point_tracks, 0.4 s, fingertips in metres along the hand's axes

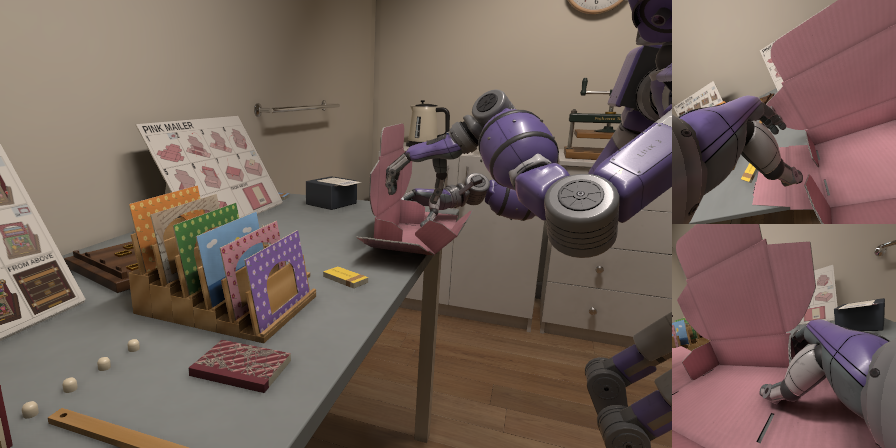R 194 -11 1260, -52 72 -46, -86 -45 25, 67, tips 28 11 124, 20 95 125, 4 91 125, -13 87 122. L 163 -67 1012, -21 89 41, 95 28 -12, 72, tips 15 -3 125, 21 -90 125, 4 -90 125, -13 -91 121. Base. Camera 1146, 0 -96 -27
0: (429.1, 187.2, 1.316)
1: (424.5, 226.4, 1.250)
2: (394.6, 211.4, 1.271)
3 thumb: (0.028, 0.011, 0.124)
4 index: (0.020, 0.095, 0.125)
5 middle: (0.004, 0.091, 0.125)
6 ring: (-0.013, 0.087, 0.122)
10: (429.4, 135.9, 0.962)
11: (434.4, 197.1, 1.006)
12: (391.7, 185.3, 1.017)
13 thumb: (0.015, -0.003, 0.125)
14 index: (0.021, -0.090, 0.125)
15 middle: (0.004, -0.090, 0.125)
16 ring: (-0.013, -0.091, 0.121)
base: (0.000, 0.000, 0.000)

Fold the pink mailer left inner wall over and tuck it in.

0: (429.0, 190.3, 1.314)
1: (425.8, 230.9, 1.249)
2: (393.3, 214.4, 1.271)
3 thumb: (0.015, 0.002, 0.124)
4 index: (0.021, 0.093, 0.125)
10: (413.1, 144.4, 0.954)
11: (433.7, 199.9, 1.004)
12: (390.1, 195.8, 1.030)
13 thumb: (0.016, -0.003, 0.125)
